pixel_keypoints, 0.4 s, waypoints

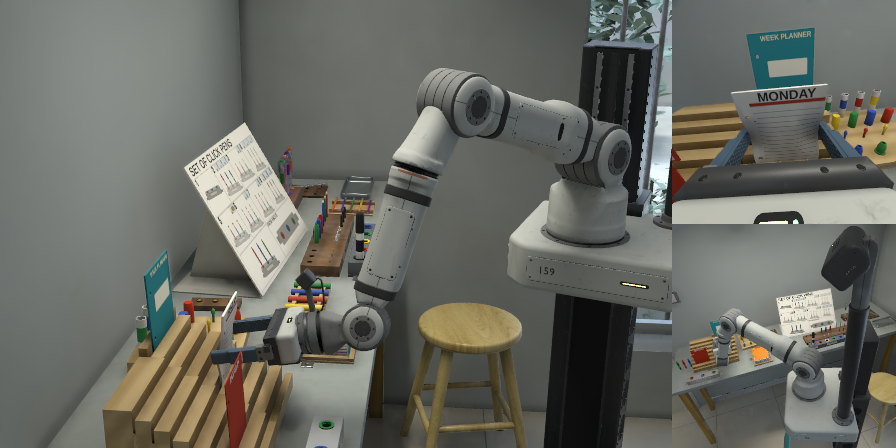R -172 186 1423, -98 13 16, 11 -32 94, 95. Base. Camera 1531, 0 -95 -32

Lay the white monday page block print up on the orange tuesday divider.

R465659500384696501399649498 B500500500
